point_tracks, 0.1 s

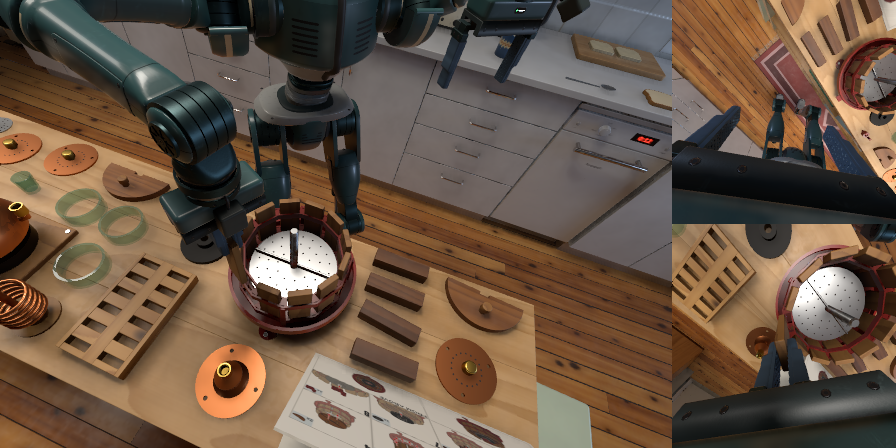R -158 28 463, -11 59 80, 75 -48 46, 11. L 234 -250 528, -11 59 80, -94 21 -28, 110. Base. Camera 653, 11 -59 -80
0: (211.8, 186.3, 0.367)
1: (218.7, 247.2, 0.456)
2: (237.6, 236.7, 0.470)
10: (513.7, -8.9, 0.433)
11: (441.3, 78.1, 0.510)
12: (503.7, 72.5, 0.547)
base: (0.000, 0.000, 0.000)

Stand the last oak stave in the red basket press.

0: (224.5, 190.3, 0.378)
1: (232.0, 247.0, 0.470)
2: (243.9, 240.5, 0.479)
10: (513.6, -8.7, 0.433)
11: (441.1, 78.3, 0.510)
12: (503.6, 72.7, 0.547)
